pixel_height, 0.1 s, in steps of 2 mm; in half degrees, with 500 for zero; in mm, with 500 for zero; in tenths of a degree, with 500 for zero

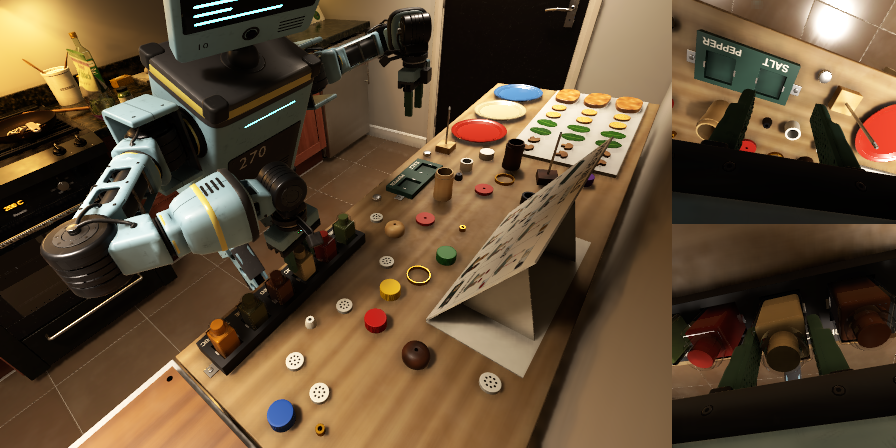R -135 553 560, -1 99 11, -63 8 -77, 44. L 183 435 1032, 1 100 0, 55 -1 83, 55. Base. Camera 1479, -7 64 77, 99 10 0

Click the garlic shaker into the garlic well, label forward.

R301259461497500500491
